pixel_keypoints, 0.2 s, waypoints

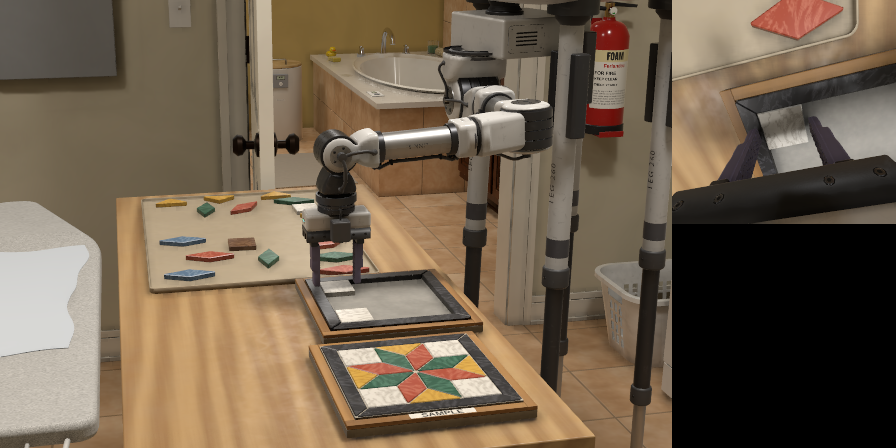R 1 92 1794, 1 95 30, 98 -7 20, 60. Base. Camera 655, 0 -96 -29

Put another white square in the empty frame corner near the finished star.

R494440528471539526517534527 B500500500
